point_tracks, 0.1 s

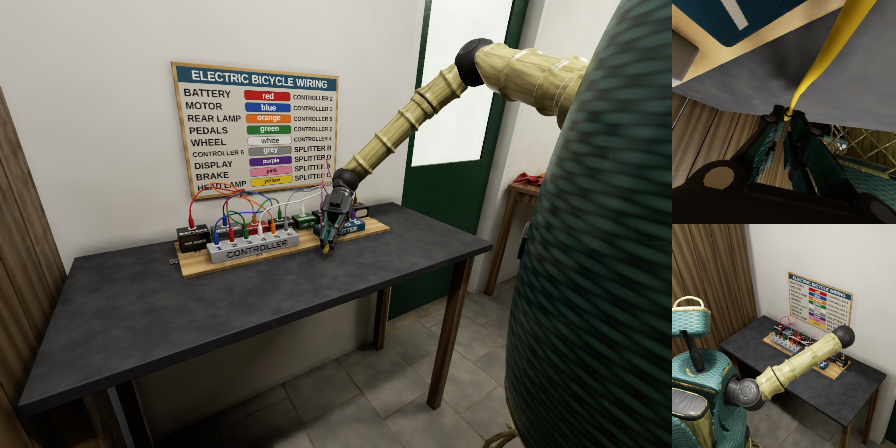R -23 43 830, -23 79 -57, 97 15 -20, 12. Base. Camera 408, 3 -93 -37
0: (336.7, 205.9, 0.899)
1: (321.4, 237.7, 0.834)
2: (332.3, 239.4, 0.827)
base: (0.000, 0.000, 0.000)

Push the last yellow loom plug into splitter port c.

0: (339.4, 193.9, 0.885)
1: (327.3, 228.6, 0.831)
2: (334.4, 229.9, 0.828)
